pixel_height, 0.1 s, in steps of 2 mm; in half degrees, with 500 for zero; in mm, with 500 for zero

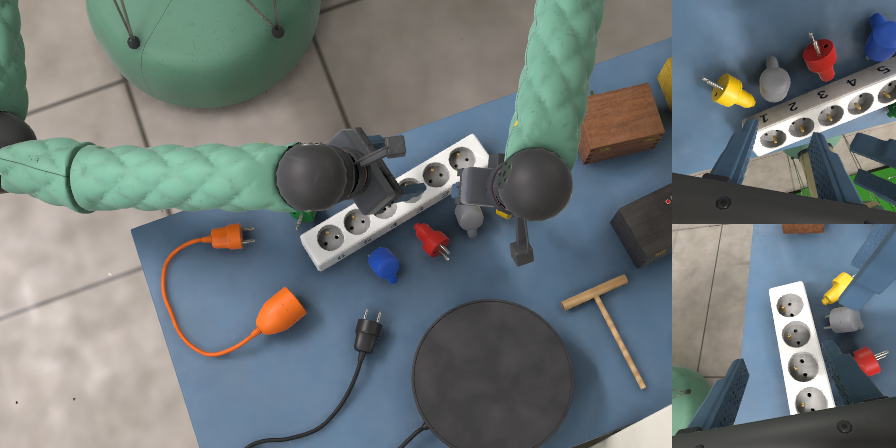R 19 1478 513, 54 77 32, 52 0 -86, 70. L 124 1480 474, -25 93 26, -96 -27 2, 48. Camera 2395, -5 96 28, 100 5 0

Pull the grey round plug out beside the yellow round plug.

R373150476500500500500 L483157474500500500500
